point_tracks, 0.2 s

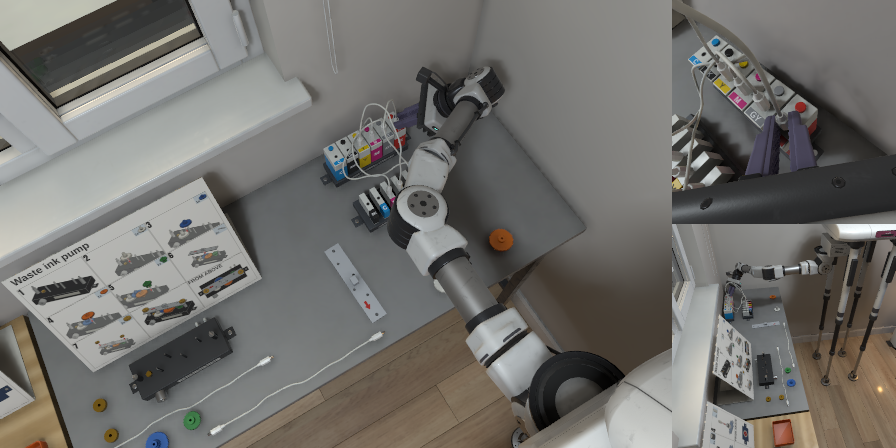R 147 -237 1309, -68 17 72, 15 -92 36, 11. Base. Camera 1245, -8 -38 -92
0: (441.6, 102.9, 1.223)
1: (398.4, 125.5, 1.303)
2: (399.9, 114.0, 1.314)
base: (0.000, 0.000, 0.000)

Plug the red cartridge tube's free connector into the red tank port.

0: (441.7, 102.9, 1.222)
1: (398.2, 128.6, 1.300)
2: (400.3, 111.5, 1.317)
